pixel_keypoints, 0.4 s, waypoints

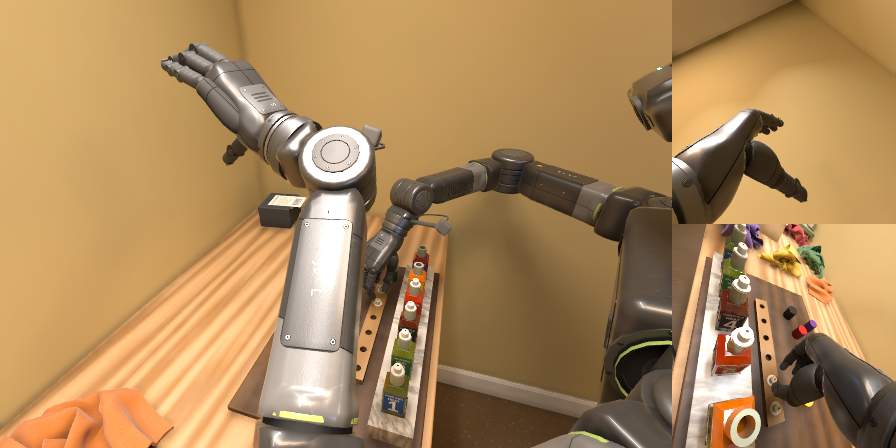R 97 150 759, 4 87 49, -79 33 -52, 11, tips 15 28 125, 15 66 126, 7 43 74, -10 41 66, -22 39 59. L -159 -143 436, -73 2 68, 29 92 28, 96, tips 15 12 123, 21 -106 124, 4 -106 125, -13 -107 122, -28 -104 102. Camera 574, -2 -87 -49

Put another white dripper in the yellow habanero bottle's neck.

R542536507547596509535607505t500500500i500500500m500500500r500500500l500500500 L431292499
